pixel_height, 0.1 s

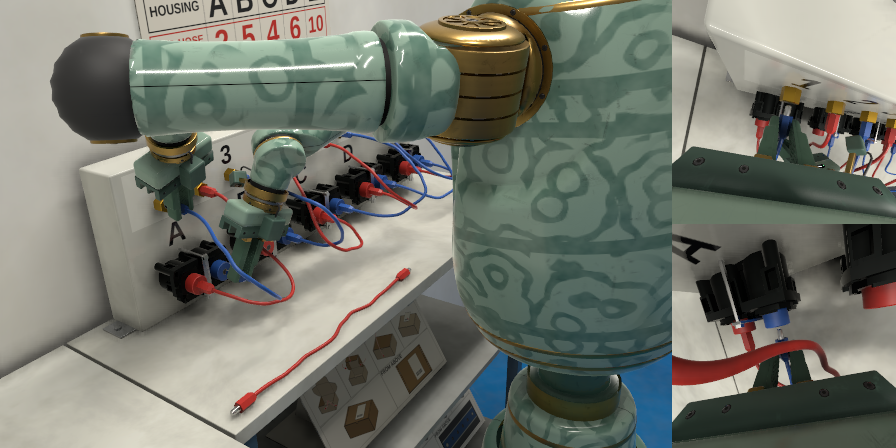R -185 473 920, -38 92 -13, 56 34 75, 15. L -262 351 913, -15 90 42, 58 -26 77, 15. Base. Camera 554, -3 40 92, 100 6 0

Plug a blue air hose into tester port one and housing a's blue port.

R236271081500500500485 L176206202500500500485 B500500500
